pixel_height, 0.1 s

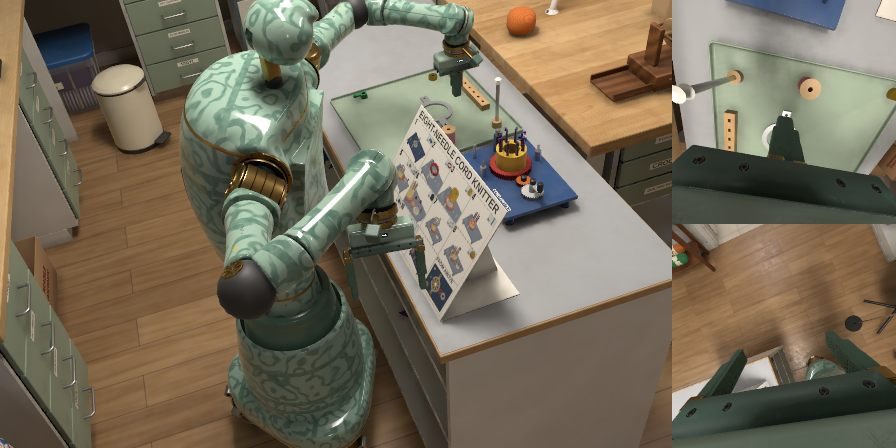R -24 958 860, 4 91 -41, -99 -1 -14, 110. L 193 1099 1675, 0 100 0, -96 0 -28, 0. Base. Camera 1241, -8 68 73, 99 12 0

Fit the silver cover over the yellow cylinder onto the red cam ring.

R388286283 L454090138500497500504 B500500500
